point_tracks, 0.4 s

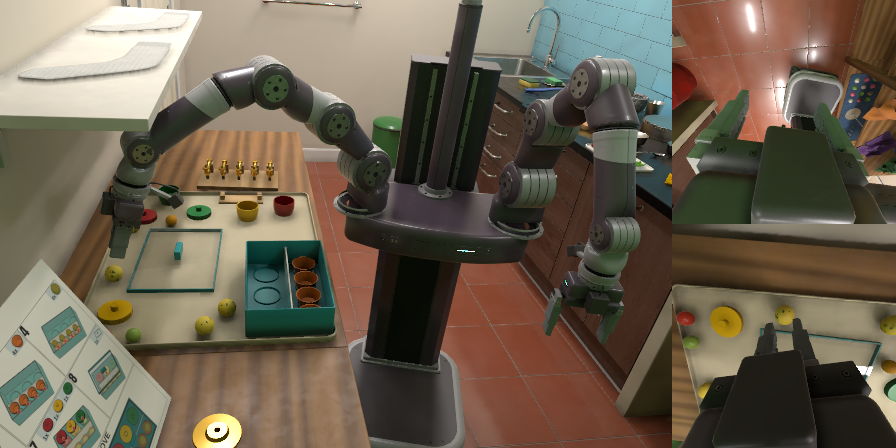R -443 48 1049, -35 86 37, -39 -49 78, 25. L 473 210 1022, -8 86 50, -99 -13 7, 94. Base. Camera 681, 8 -86 -50
0: (128.3, 194.3, 1.005)
1: (117.2, 252.5, 1.031)
2: (115.8, 240.8, 1.067)
10: (594.0, 280.5, 0.962)
11: (544.8, 325.3, 1.026)
12: (603.7, 333.6, 1.018)
base: (0.000, 0.000, 0.000)

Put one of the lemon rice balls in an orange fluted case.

0: (127.5, 199.1, 1.010)
1: (116.6, 259.0, 1.030)
2: (114.8, 243.2, 1.077)
10: (594.1, 280.5, 0.962)
11: (544.8, 325.3, 1.026)
12: (603.7, 333.7, 1.018)
